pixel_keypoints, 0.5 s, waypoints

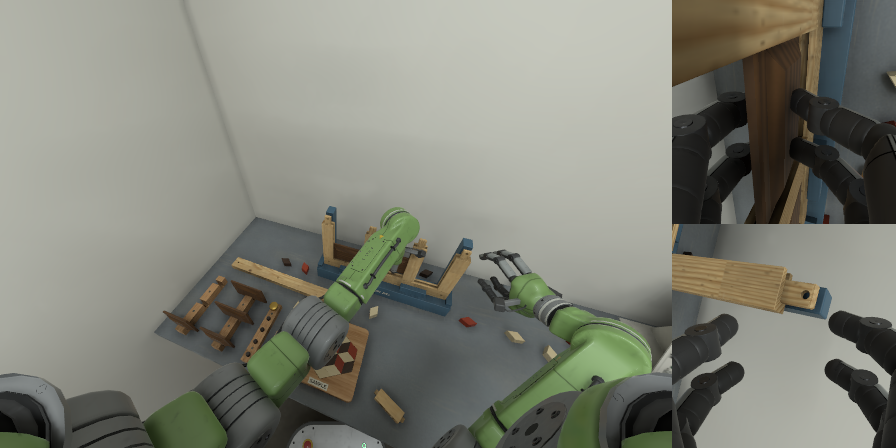R 401 118 603, -12 -32 94, -14 -93 -33, 58, tips 18 -37 146, 18 37 146, -18 37 147, -18 -37 146. L 183 127 789, 11 49 87, -34 84 -43, 7, tips 19 9 146, 18 -14 148, -18 -13 147, -18 10 145. Base. Head 0 45. Camera 830, 0 -71 -71

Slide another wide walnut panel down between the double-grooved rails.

R694608499651587501653544497t500500500i500500500m500500500r500499500 L554542528550564529551558523t500486493i500526487m500525486r500481491 B500500500
